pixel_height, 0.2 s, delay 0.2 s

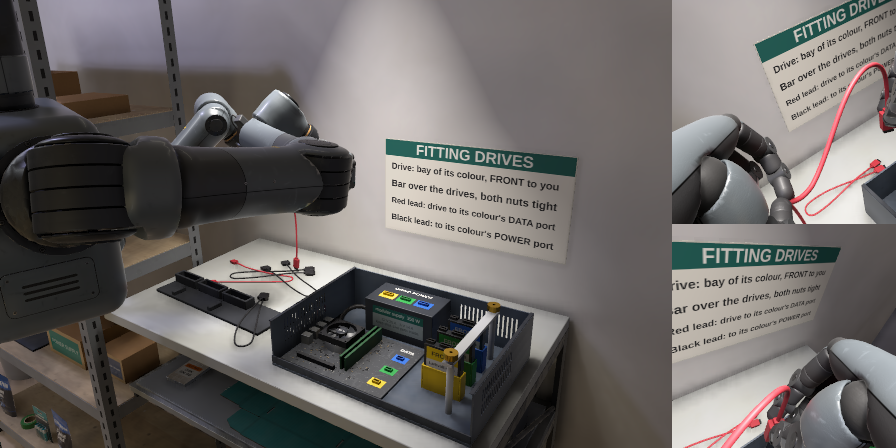R -9 328 1132, 0 93 37, 100 2 -5, 0, tips 16 43 121, 25 59 126, 6 45 121, -13 42 57. L -132 333 1202, 27 95 -18, -70 7 -71, 0, tips 17 -38 107, 24 -50 109, 6 -45 65, -13 -42 58. Base. Camera 636, -1 34 94, 100 3 0

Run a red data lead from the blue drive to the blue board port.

R331158374500508494501t507536478i498473488m500487492r500501499 L282184303t500497499i500503498m500500500r500501500 B500500500
